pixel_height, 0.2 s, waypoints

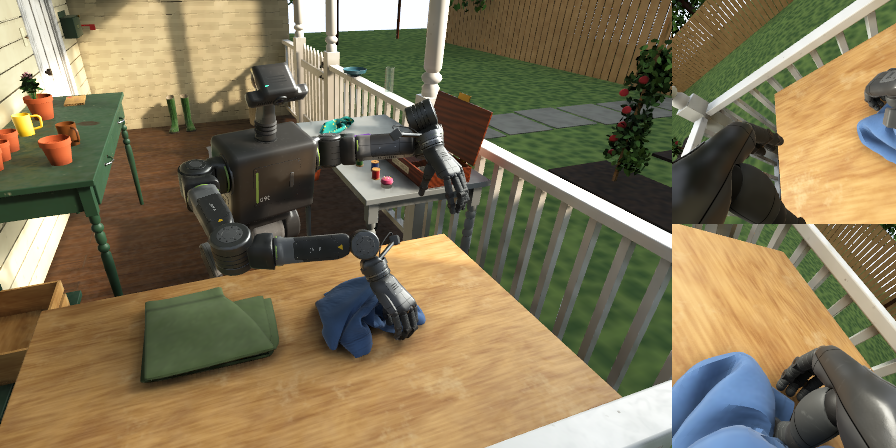R 151 737 794, 0 100 0, 73 0 -68, 32, tips 14 23 124, 21 70 125, 4 71 125, -12 71 122, -27 73 109. L 265 508 1014, 0 100 0, -56 0 83, 96, tips 15 12 123, 21 -106 124, 4 -106 125, -13 -107 122, -28 -104 102. Base. Camera 756, 0 50 87, 100 0 0

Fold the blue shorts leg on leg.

R397325017500500500501t500499500i500500500m500500500r500500500 L436199249
